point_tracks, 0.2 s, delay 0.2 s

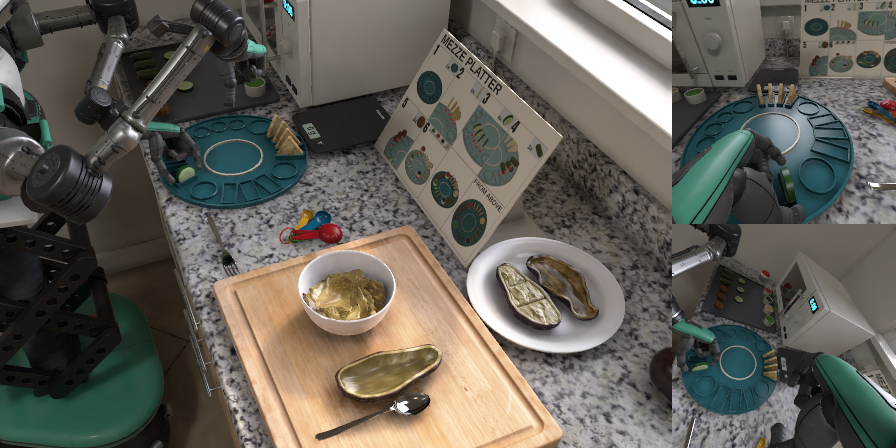R -177 -227 1264, 0 74 67, 12 -67 74, 29, tips 16 16 107, 16 78 108, 6 43 75, -10 41 66, -21 39 59. L -320 -112 1511, 39 88 26, -73 47 -50, 34, tips 15 -13 124, 15 -80 125, 6 -44 74, -10 -42 65, -22 -39 59. Base. Camera 973, 0 -74 -67
0: (228.0, 31.4, 1.184)
1: (231.7, 101.6, 1.246)
2: (238.0, 86.7, 1.282)
3: (0.016, 0.016, 0.107)
4: (0.016, 0.078, 0.108)
5: (0.006, 0.043, 0.075)
6: (-0.010, 0.041, 0.066)
7: (-0.021, 0.039, 0.059)
10: (156.9, 117.5, 1.480)
11: (172.3, 175.5, 1.498)
12: (193.7, 164.3, 1.525)
13: (0.015, -0.013, 0.124)
14: (0.015, -0.080, 0.125)
15: (0.006, -0.044, 0.074)
16: (-0.010, -0.042, 0.065)
17: (-0.022, -0.039, 0.059)
base: (0.000, 0.000, 0.000)

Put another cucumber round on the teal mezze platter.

0: (228.0, 31.3, 1.184)
1: (231.8, 101.5, 1.246)
2: (237.9, 86.7, 1.282)
3: (0.015, 0.017, 0.107)
5: (0.006, 0.043, 0.074)
6: (-0.010, 0.041, 0.065)
10: (153.3, 104.4, 1.468)
11: (168.2, 163.2, 1.486)
12: (190.2, 152.2, 1.513)
16: (-0.010, -0.041, 0.066)
17: (-0.021, -0.039, 0.059)
